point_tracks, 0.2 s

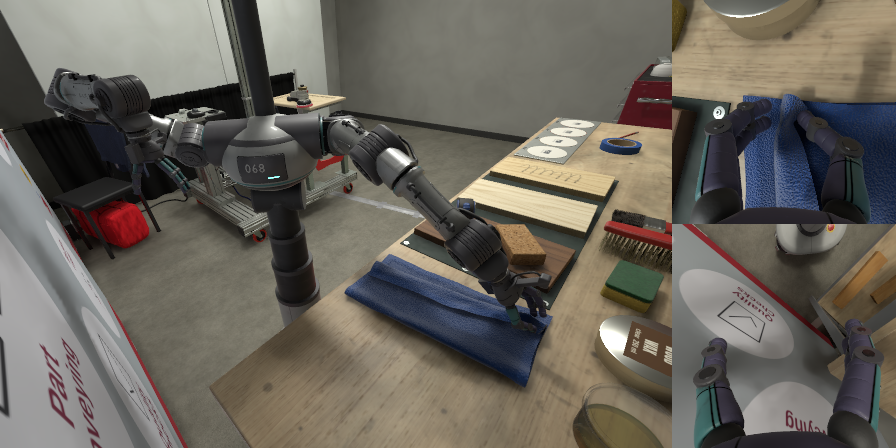R -346 -71 619, 8 84 53, 100 -7 -4, 83, tips 0 -50 96, 8 49 97, -8 49 97. L 325 156 513, 67 72 17, -60 66 -45, 19, tips 0 16 96, 8 -14 97, -8 -14 97. Camera 456, -8 -84 -54
0: (134.9, 126.3, 0.555)
1: (134.9, 189.2, 0.621)
2: (185.8, 185.5, 0.617)
3: (0.000, -0.050, 0.096)
4: (0.008, 0.049, 0.097)
5: (-0.008, 0.049, 0.097)
10: (490.3, 267.3, 0.493)
11: (529.3, 327.9, 0.505)
12: (536.6, 308.9, 0.522)
13: (0.000, 0.016, 0.096)
14: (0.008, -0.014, 0.097)
15: (-0.008, -0.014, 0.097)

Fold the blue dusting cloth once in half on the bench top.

10: (490.3, 267.3, 0.492)
11: (529.3, 327.7, 0.505)
12: (536.5, 309.1, 0.522)
14: (0.008, -0.014, 0.096)
15: (-0.008, -0.015, 0.097)
